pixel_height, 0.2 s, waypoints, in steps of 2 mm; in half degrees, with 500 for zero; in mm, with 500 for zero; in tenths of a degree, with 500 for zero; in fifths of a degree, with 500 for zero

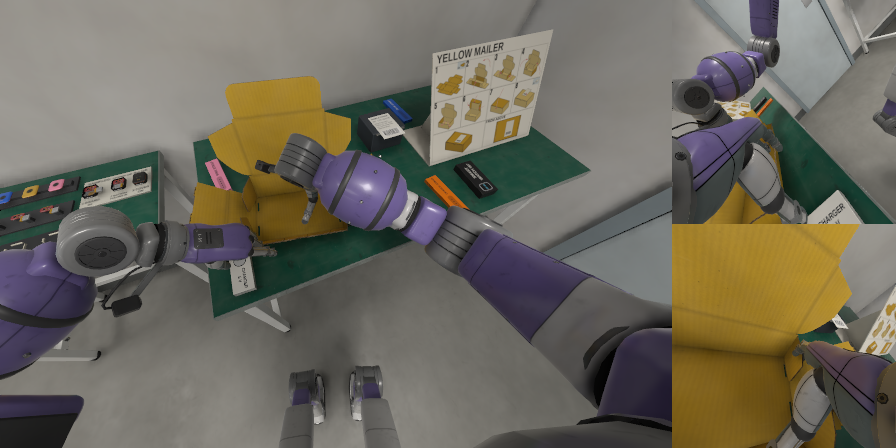R -43 468 350, -5 99 -13, 36 14 92, 96, tips 15 -36 106, 21 130 107, 4 131 107, -13 131 104. L -177 430 176, 4 98 19, -96 9 -25, 57, tips 15 3 124, 15 -96 125, 6 -43 74, -10 -40 66. Base. Head -4 59. Camera 1316, 0 86 52, 100 0 0

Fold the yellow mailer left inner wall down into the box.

R318201424500500500500t500500500i499499500m501498502r500500500 L249258443500499500499t500500500i500500500m500500500r500500500 B500500500
